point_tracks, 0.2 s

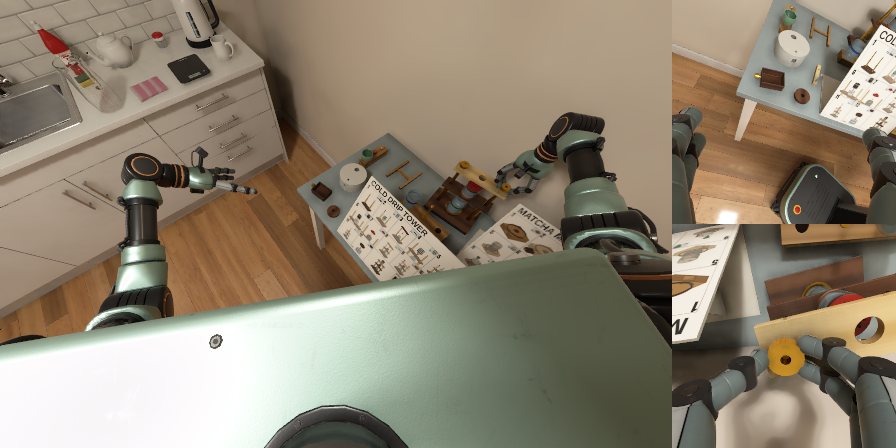R 575 -125 750, 0 43 90, -60 -72 34, 21, tips 0 -20 146, 12 19 146, -12 18 146. L -299 -130 699, 65 -5 76, 69 46 -56, 126, tips 0 75 145, 12 -74 147, -12 -74 147. Base. Camera 890, 0 -43 -90
0: (535.5, 161.3, 0.642)
1: (511.9, 189.7, 0.743)
2: (501.3, 181.6, 0.757)
3: (0.000, -0.020, 0.146)
4: (0.012, 0.019, 0.146)
5: (-0.012, 0.018, 0.146)
10: (196.4, 177.1, 0.608)
11: (250.6, 190.0, 0.658)
12: (229.3, 173.5, 0.740)
13: (0.000, 0.075, 0.145)
14: (0.012, -0.074, 0.147)
15: (-0.012, -0.074, 0.147)
base: (0.000, 0.000, 0.000)

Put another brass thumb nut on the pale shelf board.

0: (534.9, 161.8, 0.643)
1: (507.7, 189.2, 0.746)
2: (504.3, 182.7, 0.757)
3: (0.000, -0.009, 0.142)
4: (0.012, 0.010, 0.143)
5: (-0.012, 0.011, 0.144)
10: (196.4, 177.1, 0.608)
11: (250.7, 189.9, 0.658)
12: (229.3, 173.4, 0.740)
